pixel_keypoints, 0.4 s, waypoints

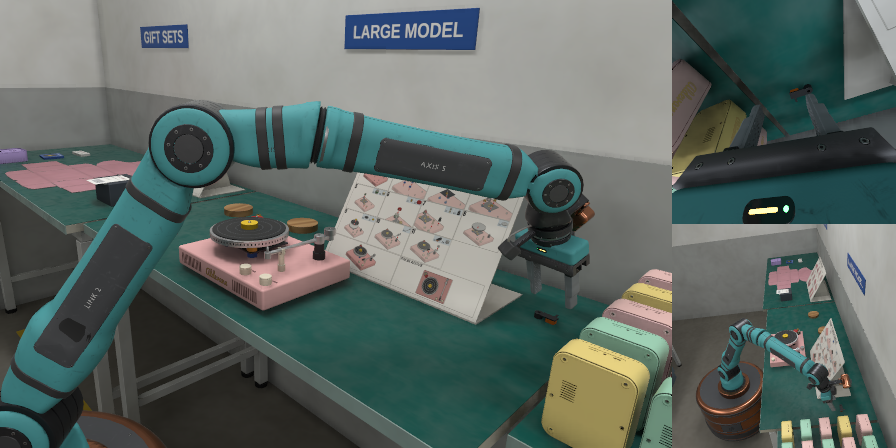R 389 124 902, 24 86 46, -56 -27 79, 60. Base. Camera 460, 3 -95 -30

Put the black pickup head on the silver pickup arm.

R711536556732626561692603551 B500500500
